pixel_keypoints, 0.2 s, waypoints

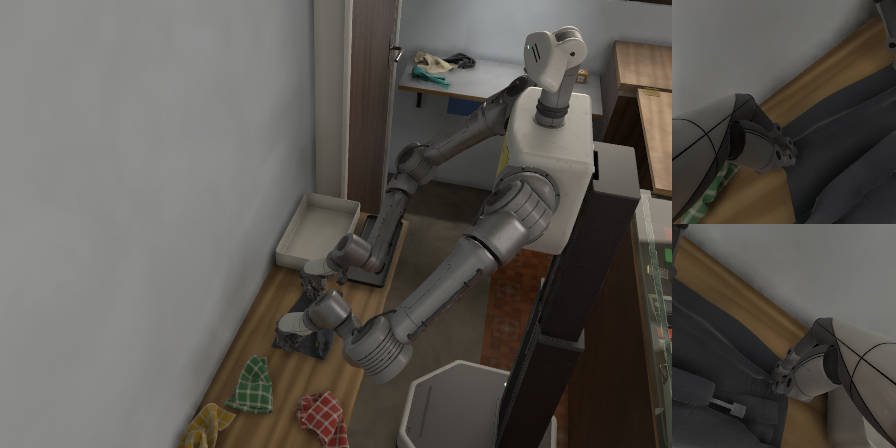R -68 212 1811, -3 75 66, -96 -21 20, 0, tips 17 41 136, 25 53 136, 6 52 136, -11 51 131. L -118 332 1674, -3 75 66, 96 21 -19, 0, tips 17 -45 135, 25 -53 135, 6 -50 135, -11 -51 131. Base. Camera 1371, 1 -75 -66

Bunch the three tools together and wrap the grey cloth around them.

R477562501480604501474602501t503523492i497488495m500494497r500500500 L456634500461678499452674500t501484494i499507497m500500499r499496501 B500500500
